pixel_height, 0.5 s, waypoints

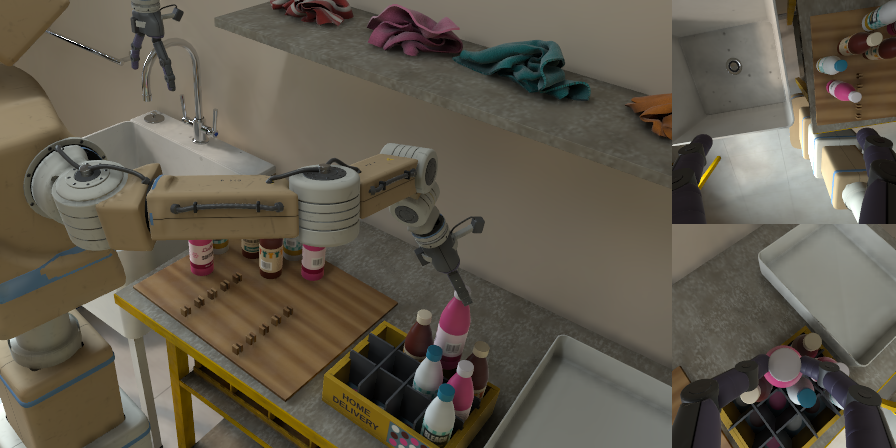R 283 756 878, 50 86 9, 18 -1 -98, 22, tips 0 -19 146, 0 19 146. L -377 597 1386, 0 100 0, 71 0 -70, 126, tips 0 75 146, 0 -74 147. Base. Camera 1051, 4 58 81, 100 -7 0

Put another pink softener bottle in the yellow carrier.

R453317225500500500485t500521491i500470485 L151073454 B500500500
